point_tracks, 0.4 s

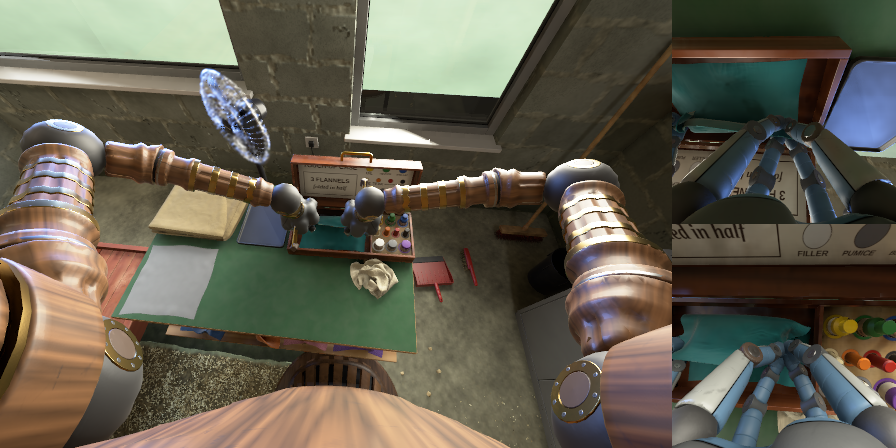R 75 3 942, -4 20 98, 66 74 -12, 0, tips 0 -10 180, 11 -1 182, 1 9 179, -12 4 179. L -105 -7 949, 9 20 98, -75 66 -6, 0, tips 0 9 182, 12 2 183, -1 -9 183, -14 -3 181. Camera 1708, 0 -53 -85
0: (360.4, 216.5, 0.825)
1: (353.9, 221.9, 0.944)
2: (357.6, 226.0, 0.941)
3: (0.000, -0.010, 0.180)
4: (0.011, -0.001, 0.182)
5: (0.001, 0.009, 0.179)
6: (-0.012, 0.004, 0.179)
10: (298.6, 213.3, 0.832)
11: (304.1, 222.9, 0.949)
12: (308.2, 219.3, 0.950)
13: (0.000, 0.009, 0.182)
14: (0.012, 0.002, 0.183)
15: (-0.001, -0.009, 0.183)
16: (-0.014, -0.003, 0.181)

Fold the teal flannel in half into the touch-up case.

0: (359.1, 223.1, 0.824)
1: (353.6, 228.7, 0.942)
2: (357.3, 232.8, 0.939)
3: (0.000, 0.004, 0.172)
4: (-0.012, 0.000, 0.169)
5: (0.000, -0.009, 0.169)
6: (0.005, 0.000, 0.169)
10: (299.0, 219.9, 0.831)
11: (303.7, 229.5, 0.947)
12: (307.9, 225.9, 0.949)
13: (0.000, -0.022, 0.160)
14: (-0.031, 0.000, 0.150)
15: (0.000, 0.036, 0.151)
16: (0.026, 0.000, 0.151)
